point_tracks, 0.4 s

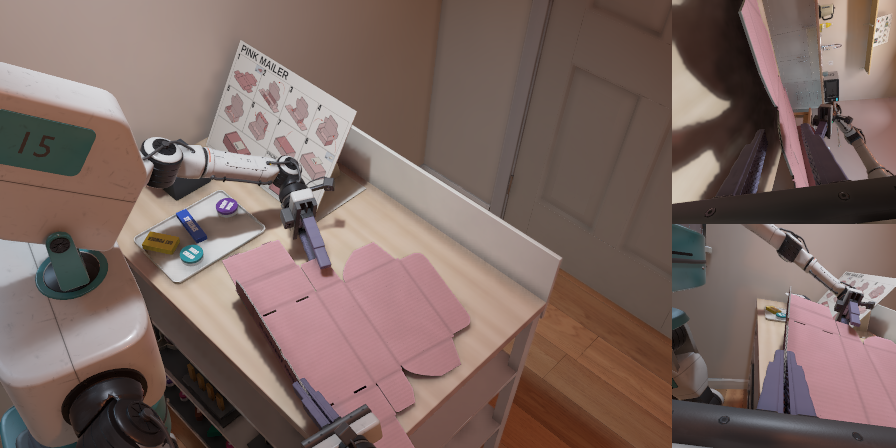R -61 299 1338, -51 -44 74, 84 -42 34, 3. L -28 95 1564, 34 82 -46, 12 -52 -85, 48. Base. Camera 1274, 0 -70 -71
0: (335.2, 430.7, 1.250)
1: (295.9, 390.7, 1.334)
2: (306.7, 384.5, 1.342)
10: (303.8, 221.3, 1.619)
11: (323.4, 260.3, 1.536)
12: (320.1, 275.1, 1.593)
base: (0.000, 0.000, 0.000)

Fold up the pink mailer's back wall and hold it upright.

0: (335.2, 430.8, 1.250)
1: (296.6, 390.3, 1.335)
2: (306.0, 384.9, 1.341)
10: (318.2, 238.3, 1.603)
11: (337.9, 282.9, 1.537)
12: (336.3, 288.8, 1.560)
